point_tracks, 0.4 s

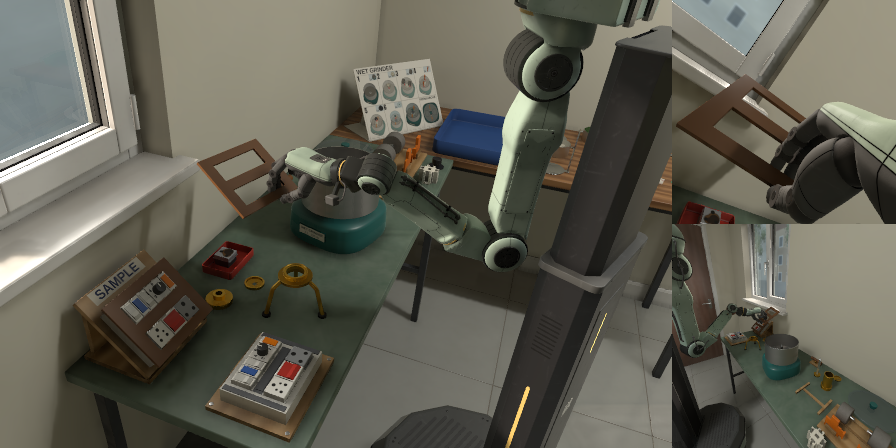R -130 -78 1257, -56 50 66, -62 -78 7, 16, tips 20 37 148, 31 72 150, 8 72 150, -13 51 67. Base. Camera 1700, 5 -85 -53
0: (306.3, 160.5, 1.177)
1: (284.2, 195.9, 1.256)
2: (274.9, 184.0, 1.258)
3: (0.020, 0.037, 0.148)
4: (0.031, 0.072, 0.150)
5: (0.008, 0.072, 0.150)
6: (-0.013, 0.051, 0.067)
base: (0.000, 0.000, 0.000)

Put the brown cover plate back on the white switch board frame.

0: (305.8, 188.9, 1.103)
1: (282.6, 225.6, 1.178)
2: (276.4, 218.7, 1.181)
3: (0.024, 0.067, 0.137)
4: (0.028, 0.056, 0.145)
5: (0.007, 0.058, 0.143)
